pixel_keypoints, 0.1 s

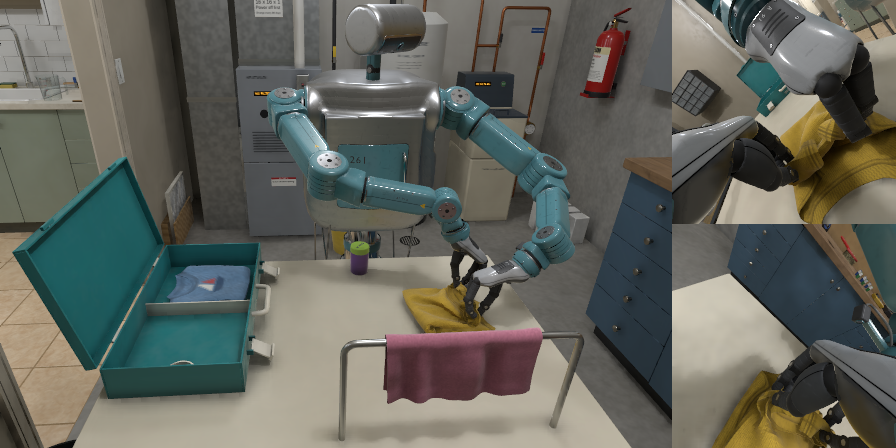R 310 148 1114, -21 90 37, 98 20 8, 0, tips 13 39 124, 21 52 125, 4 55 124. L 318 196 1017, -25 91 33, 95 17 27, 3, tips 15 -37 125, 22 -55 126, 4 -56 125. Base. Camera 1477, 1 -89 -45

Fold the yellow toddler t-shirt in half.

R638523500611584499634590501t503477500i500522500m501518500 L657558500649629505627625495t500521499i499480499m501480499 B500500500
